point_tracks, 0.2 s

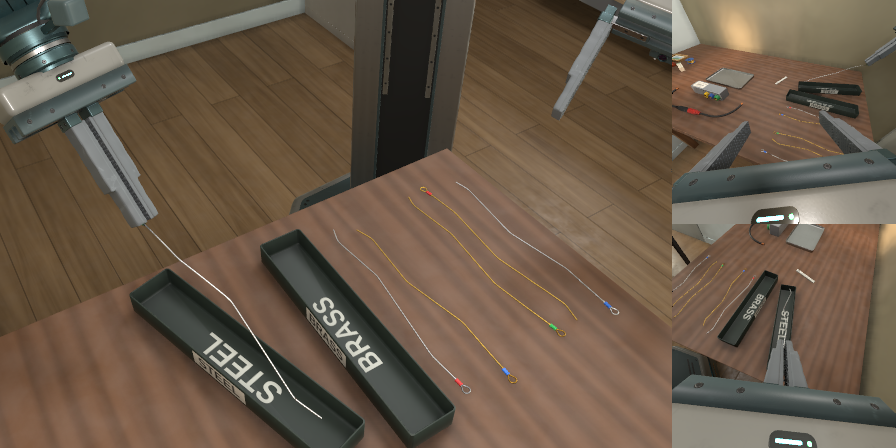R -208 -13 721, 46 85 24, -66 51 -55, 3. L 311 -99 745, -52 85 -13, -84 -47 28, 128. Camera 1453, 1 -73 -69
0: (75.0, 109.5, 0.692)
1: (147.3, 205.3, 0.727)
2: (129.2, 216.5, 0.714)
10: (669.7, 42.7, 0.761)
11: (556.9, 103.5, 0.766)
12: (686.5, 162.0, 0.725)

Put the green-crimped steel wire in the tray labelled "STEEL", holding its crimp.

0: (89.8, 148.2, 0.720)
1: (155.2, 239.5, 0.760)
2: (140.7, 249.2, 0.749)
10: (669.8, 42.8, 0.761)
11: (557.0, 103.7, 0.766)
12: (686.6, 162.1, 0.725)
